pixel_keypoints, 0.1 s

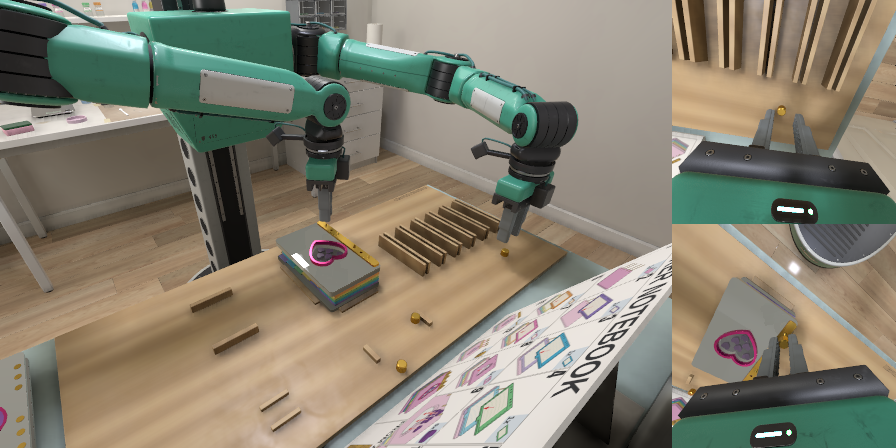R -20 -23 688, 1 84 54, 12 -54 84, 13. L 333 16 685, 0 84 55, 79 -34 51, 27. Base. Camera 449, 0 -84 -55

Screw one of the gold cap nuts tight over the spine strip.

R487396505488487513489479497 L689426500 B500500500
